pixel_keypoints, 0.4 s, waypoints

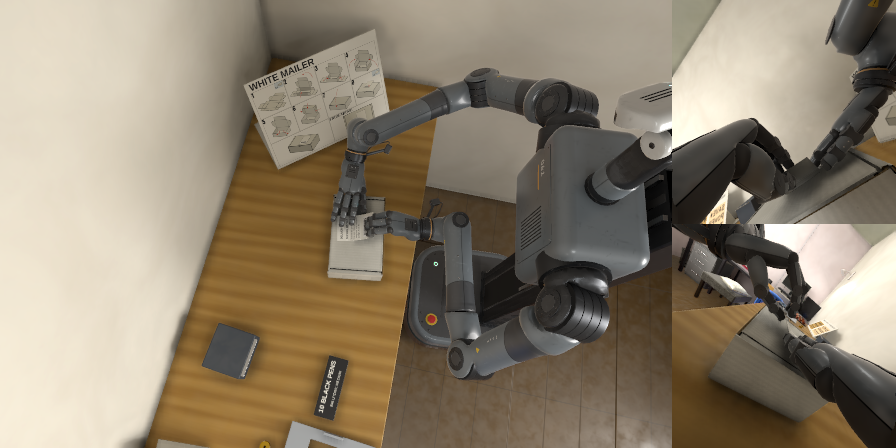R 50 -70 1375, -7 57 82, -23 79 -57, 31, tips 58 103 74, 34 145 93, 6 155 98, -22 145 96. L 99 2 1263, -81 15 57, 59 26 77, 5, tips 17 -34 124, 24 -55 124, 6 -56 124, -13 -54 120. Base. Camera 1309, -1 -33 -94

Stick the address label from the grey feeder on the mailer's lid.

R518430505517459504514472511t500500500i499492510m500490511r501496505 L579490496544502501536497492t500508499i501492500m500493500r499492501 B500500500
